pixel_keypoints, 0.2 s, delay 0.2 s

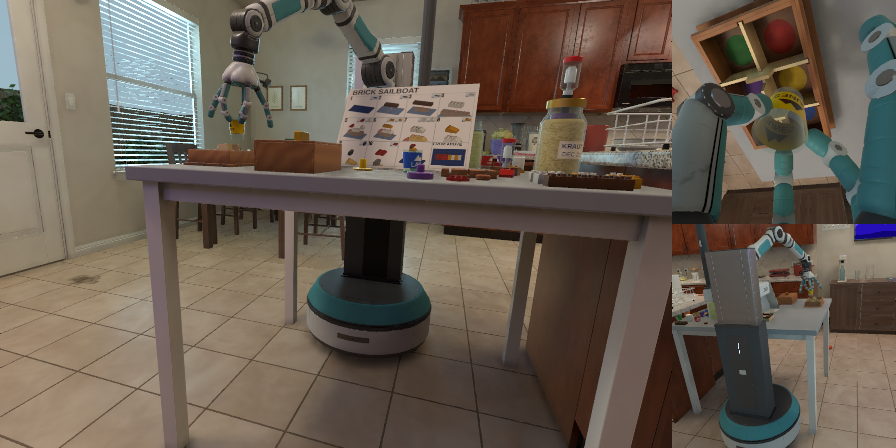R -286 -309 999, -16 96 24, 1 24 -97, 41, tips 0 -29 147, 89 -29 145, 16 21 146, -17 23 147, -89 -29 145. Base. Camera 888, 3 -98 -21

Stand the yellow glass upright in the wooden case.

R406302509405366502400366516t500510496i500500500m497496498r505490495l500500500 B500500500
